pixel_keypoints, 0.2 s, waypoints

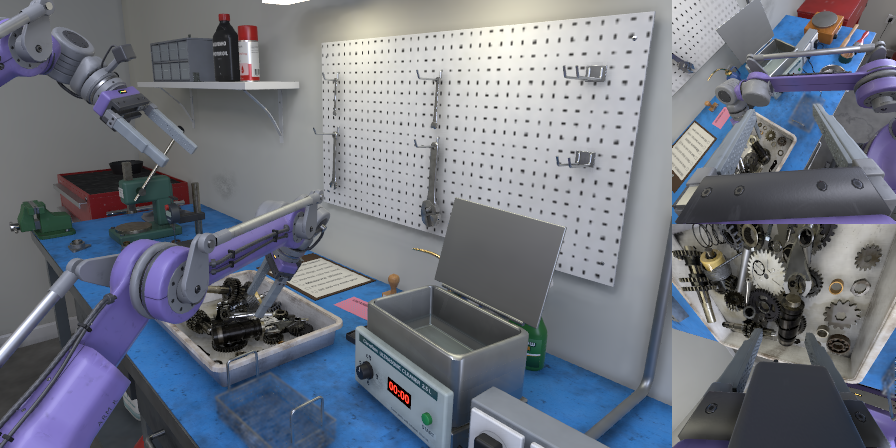R -175 169 1129, -49 78 39, 37 59 -72, 60. L -270 -121 861, 75 66 4, -26 35 -90, 80. Camera 580, -1 -96 -27

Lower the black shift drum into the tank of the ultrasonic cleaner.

R441564504412605504421643504 L286320500
